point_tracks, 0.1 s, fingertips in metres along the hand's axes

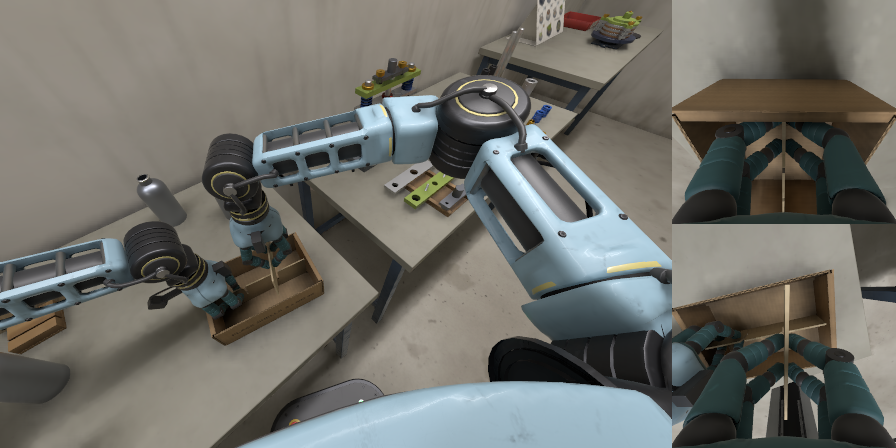R -135 63 500, 0 62 79, 96 -23 18, 0, tips 18 -5 131, 19 9 131, -19 8 130, -19 -5 131. L -229 161 540, 14 55 83, -49 -69 54, 0, tips 19 6 130, 19 -7 130, -19 -7 130, -19 7 130. Base. Camera 574, 0 -61 -79
0: (252.4, 216.2, 0.405)
1: (263.0, 255.5, 0.498)
2: (273.0, 253.0, 0.501)
3 thumb: (0.018, -0.005, 0.131)
4 index: (0.019, 0.009, 0.131)
5 middle: (-0.019, 0.008, 0.130)
6 ring: (-0.019, -0.005, 0.131)
10: (196.6, 276.5, 0.441)
11: (228.4, 293.0, 0.546)
12: (230.7, 300.8, 0.535)
13 thumb: (0.019, 0.006, 0.130)
14 index: (0.019, -0.007, 0.130)
15 middle: (-0.019, -0.007, 0.130)
16 ring: (-0.019, 0.007, 0.130)
base: (0.000, 0.000, 0.000)

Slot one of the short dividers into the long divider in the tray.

0: (254.1, 221.5, 0.414)
1: (263.8, 258.7, 0.507)
2: (273.6, 256.2, 0.511)
3 thumb: (0.019, 0.009, 0.123)
4 index: (0.019, -0.014, 0.117)
5 middle: (-0.019, -0.013, 0.118)
6 ring: (-0.019, 0.017, 0.117)
10: (196.5, 276.6, 0.441)
11: (228.3, 293.1, 0.546)
12: (230.7, 300.9, 0.535)
13 thumb: (0.019, -0.007, 0.124)
14 index: (0.019, 0.016, 0.116)
15 middle: (-0.019, 0.015, 0.118)
16 ring: (-0.019, -0.014, 0.118)
